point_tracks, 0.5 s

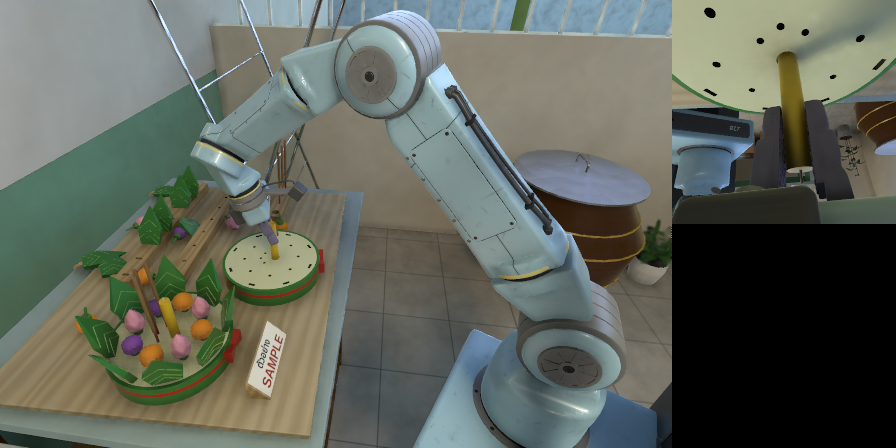R -124 25 743, 33 75 57, -13 -56 82, 14. Base. Camera 547, 1 -83 -56
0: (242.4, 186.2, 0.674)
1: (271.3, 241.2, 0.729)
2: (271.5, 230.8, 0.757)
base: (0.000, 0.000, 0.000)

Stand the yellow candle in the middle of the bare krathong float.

0: (243.9, 192.1, 0.682)
1: (272.4, 244.0, 0.742)
2: (272.5, 237.8, 0.759)
